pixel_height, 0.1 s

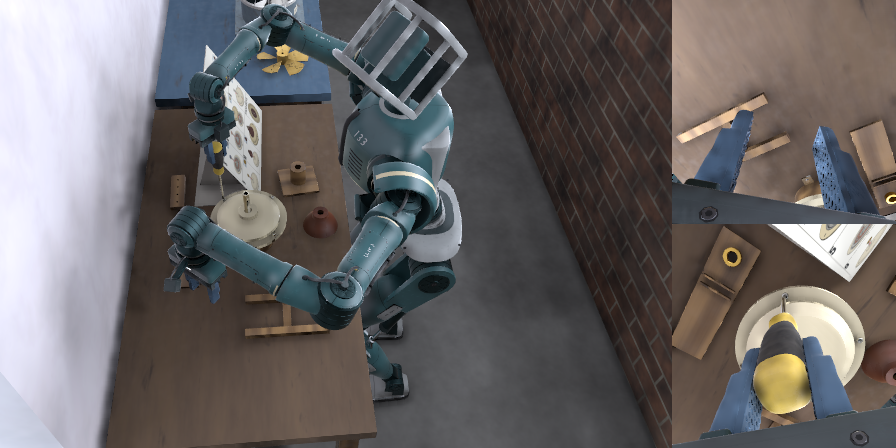R -271 1104 1153, 0 100 -1, 65 1 76, 29. L -245 1091 732, 0 100 1, -82 -1 57, 46. Base. Camera 1371, 2 76 64, 100 -3 0

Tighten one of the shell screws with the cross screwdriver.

R217154267501444501471 L203289281 B500500500
